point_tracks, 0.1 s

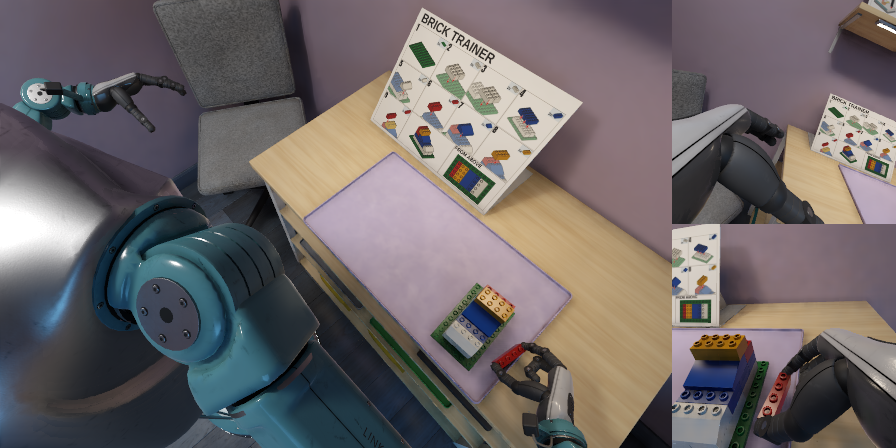R 334 252 641, -34 -21 92, 85 -48 20, 38, tips 15 10 124, 14 82 125, 7 43 69. L -381 -260 759, 87 46 16, -39 85 -34, 96, tips 15 12 123, 21 -106 124, 4 -106 125. Base. Camera 748, -5 -47 -88
0: (574.9, 400.4, 0.531)
1: (500.7, 365.4, 0.636)
2: (523.5, 348.2, 0.647)
3: (0.015, 0.010, 0.124)
4: (0.014, 0.082, 0.125)
5: (0.007, 0.043, 0.069)
10: (111.0, 77.6, 0.739)
11: (148.8, 126.0, 0.739)
12: (178.1, 87.6, 0.779)
13: (0.015, 0.012, 0.123)
14: (0.021, -0.106, 0.124)
15: (0.004, -0.106, 0.125)
base: (0.000, 0.000, 0.000)

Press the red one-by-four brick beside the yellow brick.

0: (575.0, 404.7, 0.515)
1: (505.8, 357.7, 0.622)
2: (525.7, 347.9, 0.628)
3: (0.017, 0.043, 0.117)
4: (0.018, 0.048, 0.117)
5: (0.007, 0.043, 0.067)
10: (110.9, 77.7, 0.739)
11: (148.8, 126.1, 0.738)
12: (178.0, 87.6, 0.778)
